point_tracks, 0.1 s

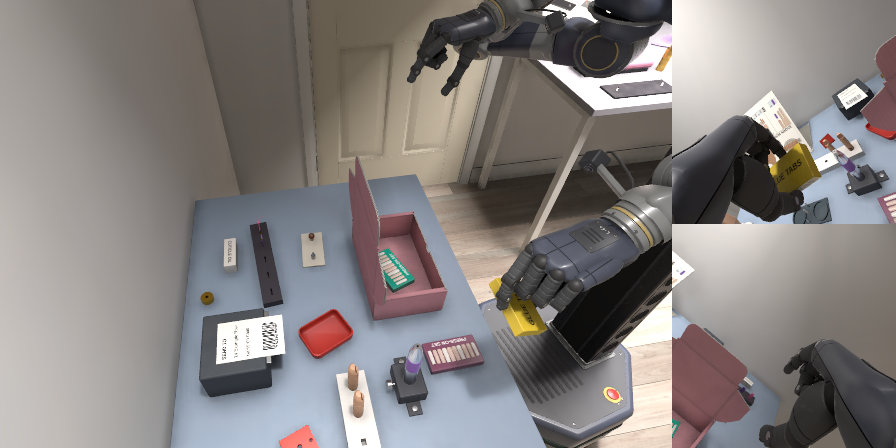R 171 -256 745, -43 74 52, -83 -9 -55, 47, tips 15 5 124, 15 89 126, 6 44 74, -10 40 66, -21 39 60. L 235 98 532, -32 78 54, 89 5 45, 26, tips 15 -17 125, 15 -71 125, 6 -45 63, -10 -43 56, -22 -42 51. Base. Camera 723, -2 -70 -72
0: (469.2, 14.5, 0.683)
1: (442.3, 86.2, 0.764)
2: (416.3, 75.9, 0.727)
3: (0.015, 0.005, 0.124)
4: (0.015, 0.089, 0.126)
5: (0.006, 0.044, 0.074)
6: (-0.010, 0.040, 0.066)
7: (-0.021, 0.039, 0.060)
10: (577.0, 227.3, 0.467)
11: (529.8, 298.5, 0.543)
12: (505.1, 299.8, 0.522)
13: (0.015, -0.017, 0.125)
14: (0.015, -0.071, 0.125)
15: (0.006, -0.045, 0.063)
16: (-0.010, -0.043, 0.056)
17: (-0.022, -0.042, 0.051)
base: (0.000, 0.000, 0.000)

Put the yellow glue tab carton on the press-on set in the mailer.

0: (468.9, 14.5, 0.683)
1: (441.9, 86.2, 0.764)
2: (416.1, 75.9, 0.727)
5: (0.006, 0.044, 0.073)
7: (-0.021, 0.039, 0.059)
10: (552.5, 219.9, 0.495)
11: (509.8, 289.5, 0.567)
12: (493.0, 290.1, 0.554)
13: (0.016, -0.029, 0.122)
14: (0.016, -0.061, 0.123)
15: (0.006, -0.044, 0.063)
16: (-0.010, -0.042, 0.057)
